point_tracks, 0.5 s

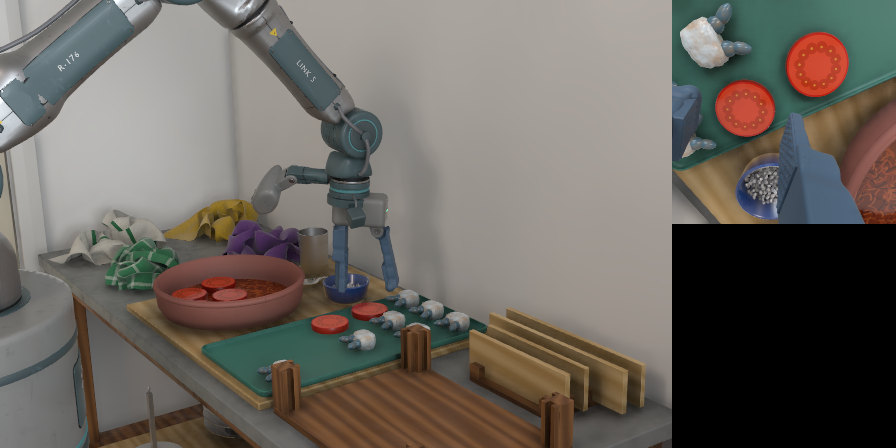R 17 95 1668, -3 96 28, -99 -7 14, 64. Base. Camera 622, -4 -96 -28
0: (347.8, 210.0, 1.634)
1: (371.4, 283.9, 1.662)
2: (319.8, 279.8, 1.674)
base: (0.000, 0.000, 0.000)

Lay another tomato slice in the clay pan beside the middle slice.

0: (351.7, 228.1, 1.639)
1: (374.2, 301.3, 1.668)
2: (324.4, 297.8, 1.677)
